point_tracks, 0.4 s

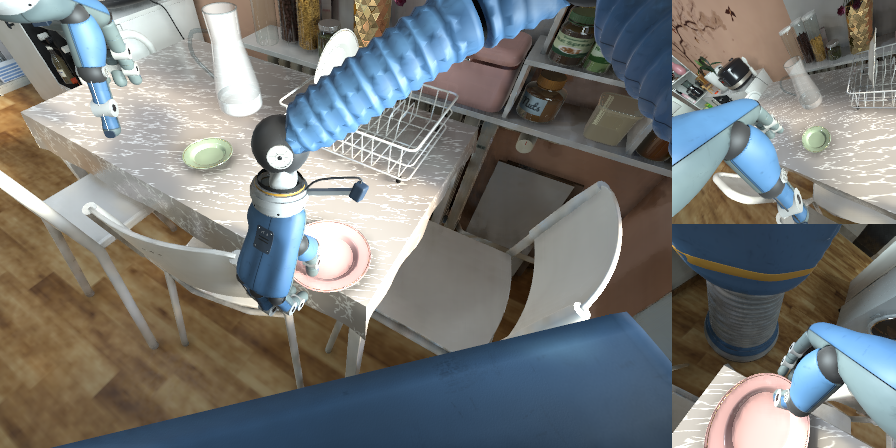R -65 116 689, 22 35 91, -49 84 -21, 31, tips 27 48 197, 37 104 199, 8 106 199, -22 102 193. L -405 -237 632, 0 65 76, 22 74 -63, 154, tips 26 17 196, 37 -167 198, 7 -168 200, -22 -169 194. Camera 622, 0 -65 -76
0: (281.8, 266.3, 0.580)
1: (309.5, 269.0, 0.694)
2: (296.5, 291.2, 0.684)
3: (0.027, 0.048, 0.197)
4: (0.037, 0.104, 0.199)
5: (0.008, 0.106, 0.199)
6: (-0.022, 0.102, 0.193)
10: (82.2, 25.8, 0.541)
11: (109.1, 121.6, 0.577)
12: (126.5, 74.5, 0.687)
13: (0.026, 0.017, 0.196)
14: (0.037, -0.167, 0.198)
15: (0.007, -0.168, 0.200)
16: (-0.022, -0.169, 0.194)

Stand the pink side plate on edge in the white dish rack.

0: (272.9, 285.8, 0.580)
1: (308.0, 268.8, 0.690)
2: (299.2, 289.1, 0.694)
3: (0.026, 0.049, 0.198)
4: (0.037, 0.100, 0.199)
5: (0.007, 0.102, 0.199)
6: (-0.022, 0.098, 0.193)
10: (81.8, 25.7, 0.540)
11: (108.9, 121.6, 0.576)
12: (126.2, 74.2, 0.686)
